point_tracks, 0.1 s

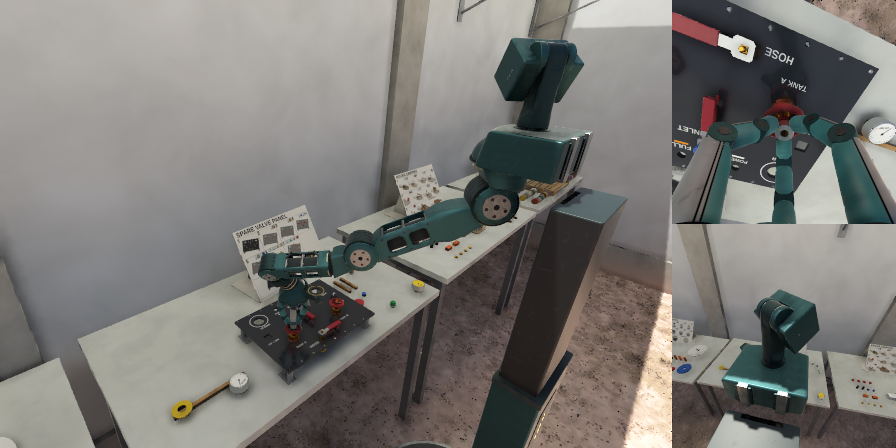R -136 317 1148, -4 91 42, -81 21 -54, 15, tips 0 -16 152, 14 8 152, -14 8 152. Base. Camera 899, 4 -91 -42
0: (292.3, 290.5, 1.097)
1: (297.4, 319.5, 1.157)
2: (287.8, 323.5, 1.138)
3: (0.000, -0.016, 0.152)
4: (0.014, 0.008, 0.152)
5: (-0.014, 0.008, 0.152)
base: (0.000, 0.000, 0.000)

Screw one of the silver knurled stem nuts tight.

0: (292.1, 290.2, 1.098)
1: (297.3, 319.0, 1.158)
2: (287.5, 323.2, 1.138)
3: (0.000, -0.017, 0.151)
4: (0.015, 0.008, 0.152)
5: (-0.015, 0.008, 0.152)
